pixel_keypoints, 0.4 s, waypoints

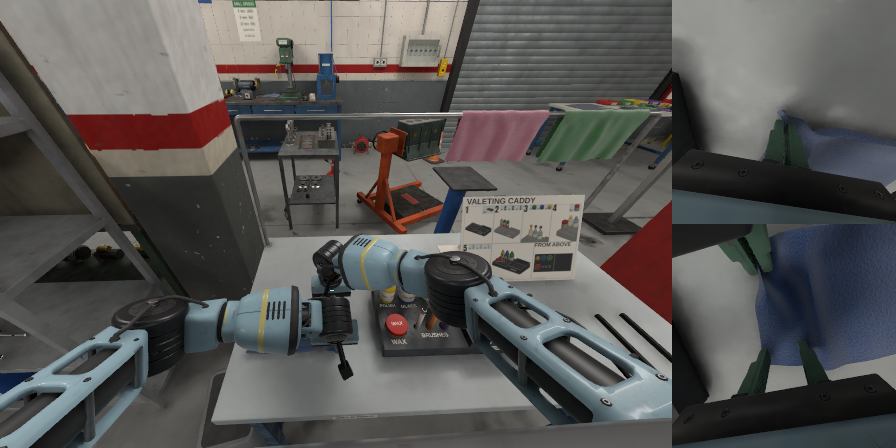R -13 261 704, 1 84 54, -100 4 -4, 40. L -4 326 617, -1 64 77, -100 3 -4, 4. Base. Camera 1454, 0 -79 -61

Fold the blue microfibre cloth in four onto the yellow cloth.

R497583504509622504486624503 L498658504494676503500675502 B500500500
